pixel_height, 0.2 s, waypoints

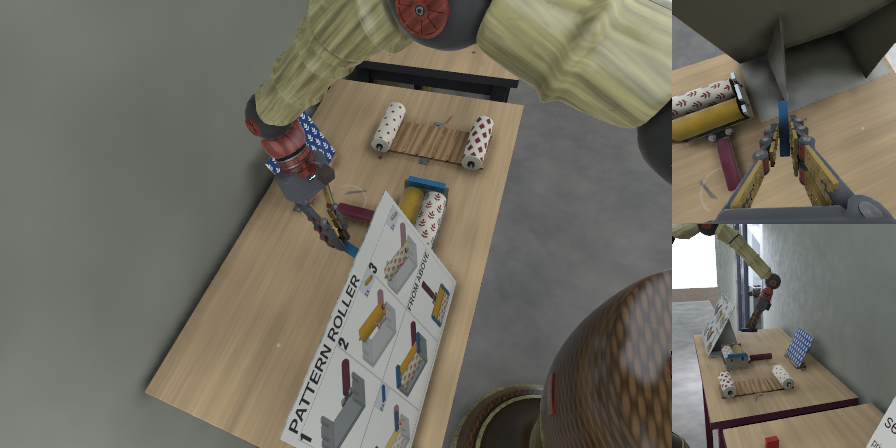R -87 701 462, 30 90 -32, -67 -4 -75, 15. Base. Camera 839, -11 81 57, 99 13 0

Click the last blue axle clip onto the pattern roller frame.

R359221146500485500492 B500500500
